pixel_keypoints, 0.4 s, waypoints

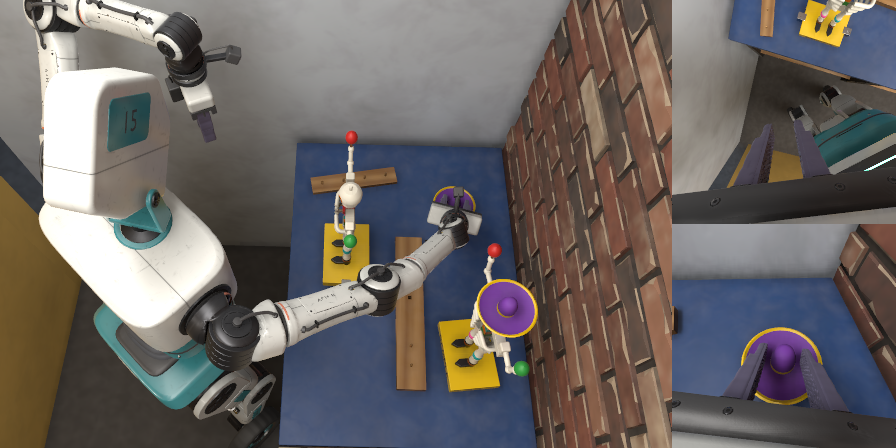R 327 -60 1649, 20 -32 93, 96 26 -12, 49. L -265 -195 1227, -1 45 89, 39 83 -41, 30. Base. Camera 1474, 1 -44 -90

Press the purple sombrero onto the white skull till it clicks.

R617486500613464498621468502 B500500500
